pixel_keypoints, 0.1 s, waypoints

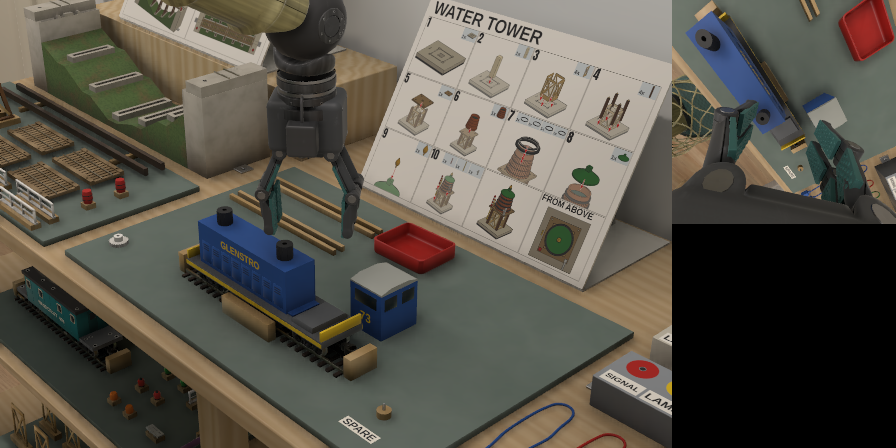R -28 -9 1266, 2 89 47, 99 4 -12, 74. Camera 734, -1 -89 -46

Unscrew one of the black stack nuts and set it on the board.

R445343500413477511485502489
